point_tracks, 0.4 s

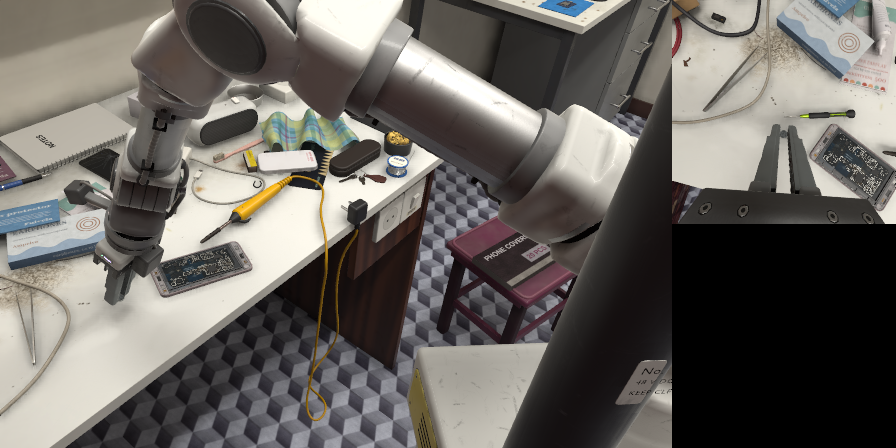R -306 94 853, -38 59 71, 47 -54 70, 11. Camera 1427, 7 -77 -63
0: (128.9, 241.9, 0.767)
1: (108.6, 297.1, 0.842)
2: (124.4, 283.7, 0.863)

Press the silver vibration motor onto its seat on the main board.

0: (169.6, 211.6, 0.807)
1: (148.3, 265.1, 0.885)
2: (162.2, 254.4, 0.904)
